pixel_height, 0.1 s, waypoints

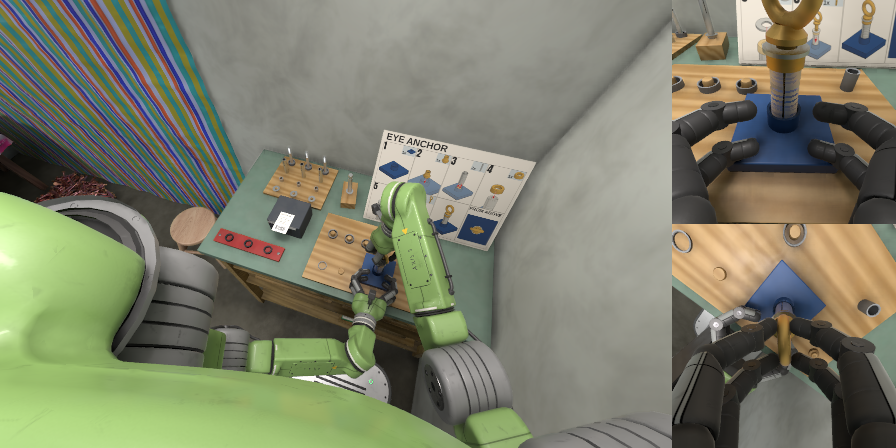R 133 679 303, 0 100 0, 90 0 43, 9, tips 19 -12 147, 18 13 147, -18 14 147, -18 -12 147. L 125 786 281, 31 28 91, 95 0 -32, 43, tips 18 30 131, 18 -29 130, -18 -29 130, -18 29 131. Base. Camera 837, 0 86 51, 100 0 0

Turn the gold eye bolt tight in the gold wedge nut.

R383254158500557500491t500512494i500486493m500485493r500514493 L375275049501500500499t500499500i500500501m500499500r500500500 B500500500
